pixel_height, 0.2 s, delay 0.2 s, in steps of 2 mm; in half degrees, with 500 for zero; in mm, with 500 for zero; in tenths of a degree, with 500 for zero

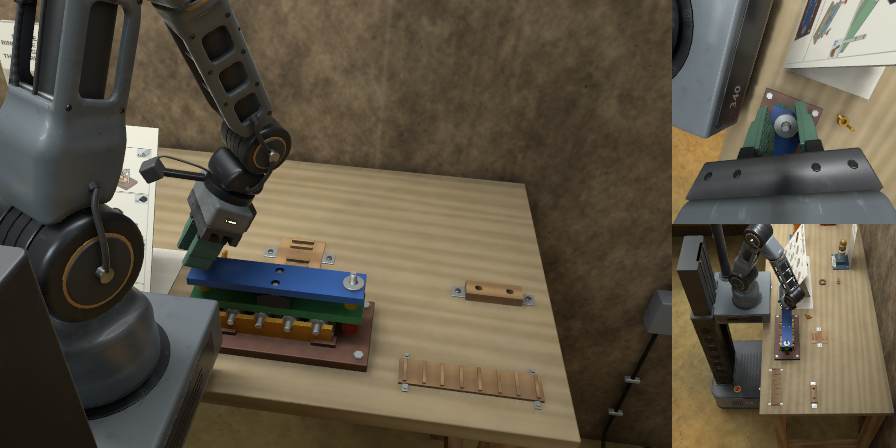R -178 534 640, -47 86 -18, -37 -1 93, 29. Base. Camera 1522, 2 60 80, 100 -3 0

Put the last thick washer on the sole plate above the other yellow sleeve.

R196255489500500500490 B500500500
